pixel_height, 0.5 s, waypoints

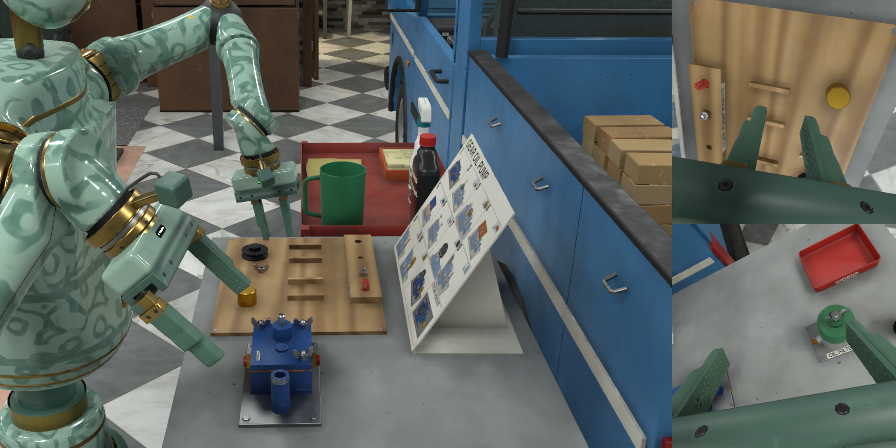R -110 418 719, 68 73 0, -12 12 -99, 110. L -100 611 1354, 19 98 -1, -98 19 5, 33. Base. Camera 763, 0 40 92, 100 -1 0

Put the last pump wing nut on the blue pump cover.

R222314345500500500500 L260215130489384513503 B500500500
